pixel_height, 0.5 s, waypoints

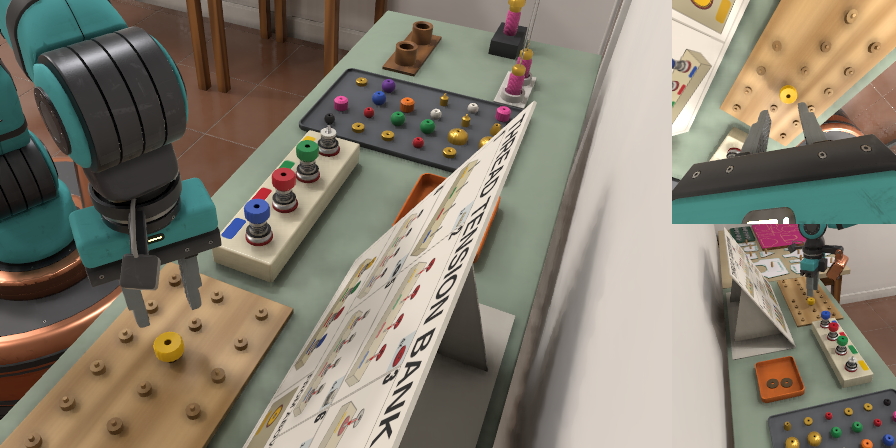R -150 457 380, 0 100 1, -89 1 -45, 39. Camera 536, 2 68 73, 100 -2 0

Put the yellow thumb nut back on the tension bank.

R160324060500502500500
